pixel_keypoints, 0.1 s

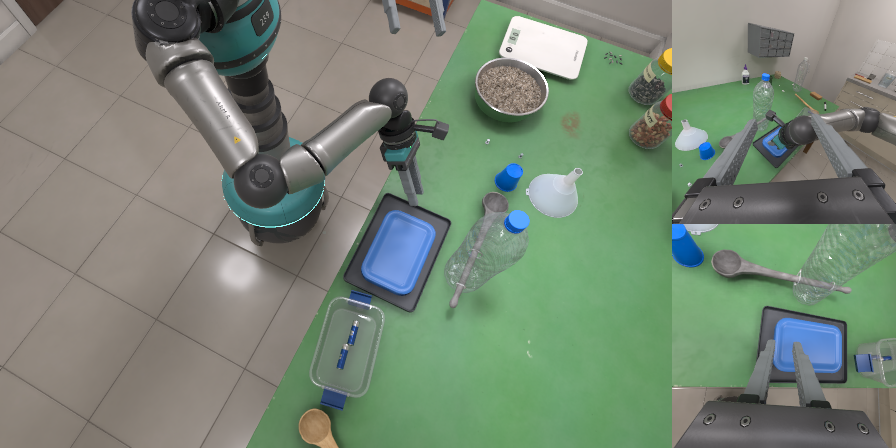R 169 -62 895, 33 71 62, -43 70 -57, 25. L 139 -335 716, 17 98 -10, -92 12 -37, 80. Camera 908, 1 -39 -92

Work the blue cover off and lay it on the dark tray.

done
